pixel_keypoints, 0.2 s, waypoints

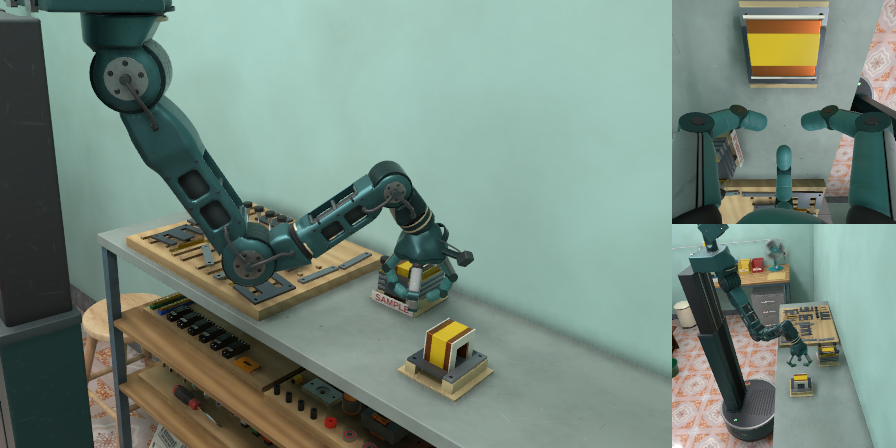R 145 144 1177, -5 93 36, -96 6 -29, 42, tips 0 -30 136, 26 15 137, -25 15 136. Base. Camera 665, 5 -93 -36

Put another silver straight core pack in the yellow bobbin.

R584517496595605497561611496t500500500i499500499m500500500 B500500500
